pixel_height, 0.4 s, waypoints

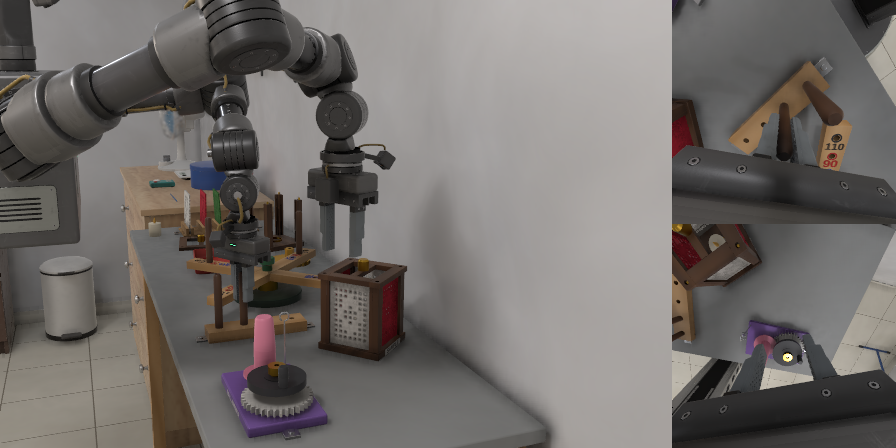R 10 291 1099, 0 100 0, 73 0 -69, 48. L -184 456 1344, 0 100 0, -80 0 60, 15. Base. Camera 541, 0 23 97, 100 0 0

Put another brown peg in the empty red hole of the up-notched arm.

R341245250 L248268134500498500485 B500500500
